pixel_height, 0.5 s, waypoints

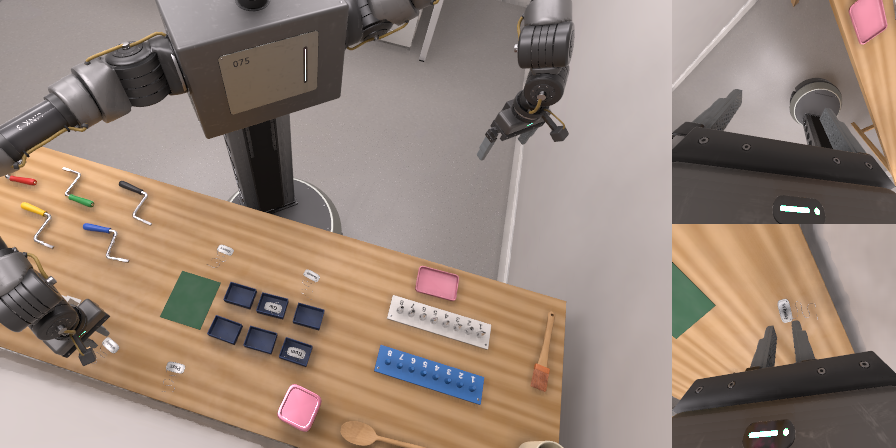R -484 1021 207, 0 100 0, -61 0 -80, 23. L 442 807 621, 0 100 0, -91 0 -42, 110. Base. Camera 1100, 5 89 45, 100 -6 0

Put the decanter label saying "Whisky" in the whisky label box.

R106342030500500501511 L502145292 B500500500
